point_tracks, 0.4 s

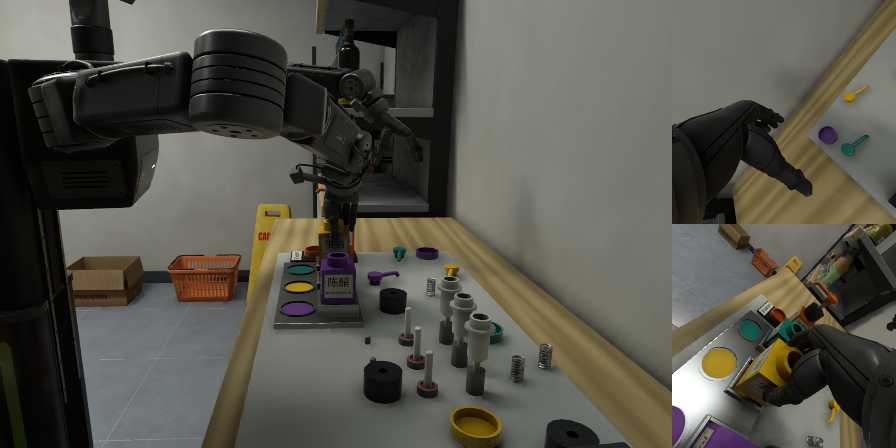R -4 25 888, 0 97 24, -5 -24 97, 52, tips 13 7 105, 18 71 106, 3 71 105, -10 71 102, -23 67 92. L 144 -147 1128, 0 97 24, -98 -4 18, 81, tips 13 10 103, 18 -89 104, 3 -90 105, -11 -90 102, -24 -88 86. Base. Camera 1217, 0 -97 -24
0: (332.7, 172.2, 0.859)
1: (333.6, 241.5, 0.853)
2: (331.9, 231.3, 0.923)
3: (0.013, 0.007, 0.105)
4: (0.018, 0.071, 0.106)
5: (0.003, 0.071, 0.105)
6: (-0.010, 0.071, 0.102)
7: (-0.023, 0.067, 0.092)
10: (397.5, 108.9, 1.099)
11: (374.7, 160.5, 1.137)
12: (417.4, 161.4, 1.119)
13: (0.013, 0.010, 0.103)
14: (0.018, -0.089, 0.104)
15: (0.003, -0.090, 0.105)
16: (-0.011, -0.090, 0.102)
17: (-0.024, -0.088, 0.086)
base: (0.000, 0.000, 0.000)

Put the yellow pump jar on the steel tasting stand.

0: (337.3, 176.1, 0.860)
1: (335.4, 244.2, 0.862)
2: (333.6, 235.8, 0.917)
3: (0.013, 0.021, 0.104)
4: (0.018, 0.064, 0.105)
5: (0.003, 0.067, 0.105)
6: (-0.011, 0.067, 0.102)
10: (397.5, 108.9, 1.099)
11: (374.8, 160.5, 1.137)
12: (417.4, 161.4, 1.119)
